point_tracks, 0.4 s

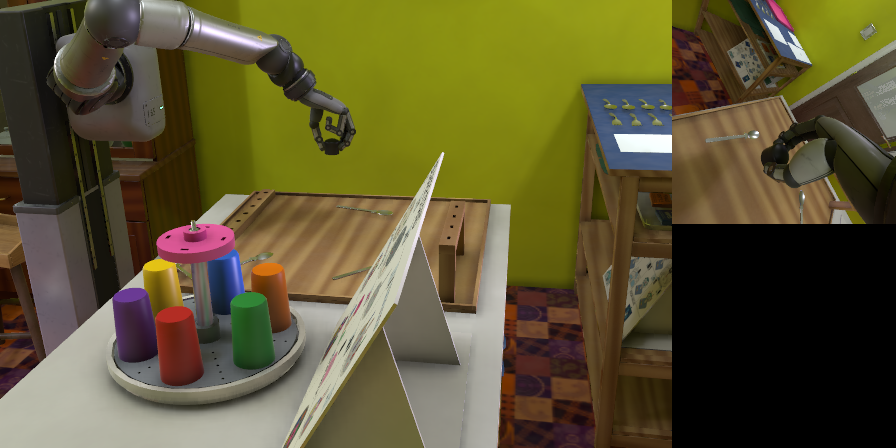R -8 -151 1412, 5 93 36, 100 -7 6, 20, tips 13 23 104, 20 56 105, 6 55 105, -9 36 47. Base. Camera 1336, -4 -93 -37
0: (327.6, 79.9, 1.368)
1: (320.3, 144.1, 1.410)
2: (341.5, 142.6, 1.413)
3: (0.013, 0.023, 0.104)
4: (0.020, 0.056, 0.105)
5: (0.006, 0.055, 0.105)
6: (-0.009, 0.036, 0.047)
base: (0.000, 0.000, 0.000)

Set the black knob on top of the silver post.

0: (327.4, 80.1, 1.367)
1: (323.9, 144.1, 1.410)
2: (337.5, 143.1, 1.411)
3: (0.014, 0.039, 0.100)
4: (0.019, 0.047, 0.103)
5: (0.005, 0.047, 0.101)
base: (-0.010, -0.096, 0.001)
